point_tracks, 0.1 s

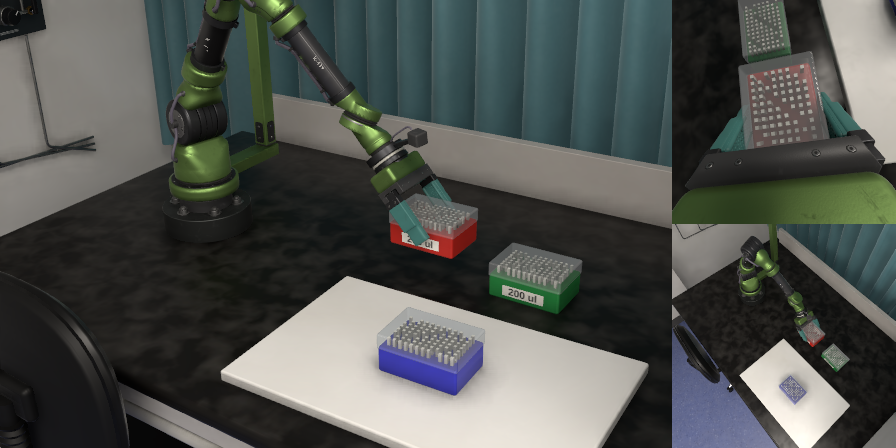R 164 2 1473, 56 83 -4, -59 37 -72, 88. Camera 729, -4 -90 -43
0: (392.8, 164.7, 1.477)
1: (449.9, 212.4, 1.511)
2: (416.5, 236.5, 1.434)

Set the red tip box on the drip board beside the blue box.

0: (396.8, 158.8, 1.432)
1: (453.6, 209.5, 1.462)
2: (423.7, 231.2, 1.393)
